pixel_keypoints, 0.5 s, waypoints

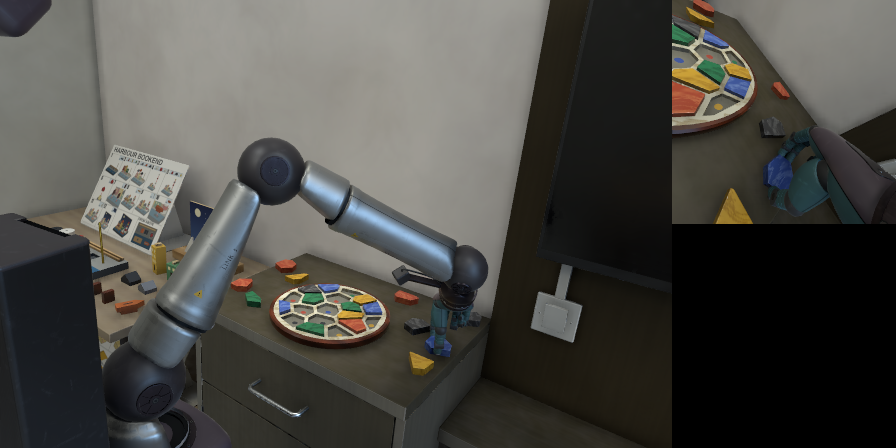R 203 233 996, -6 94 32, 19 -31 93, 42, tips 15 18 124, 23 75 125, 6 75 125, -9 40 61, -21 40 55. Base. Camera 548, 6 -94 -32

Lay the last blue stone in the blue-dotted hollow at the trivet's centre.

R615545559607632565607616549t501513498i499493499m500493499r500500497l500500497 B500500500
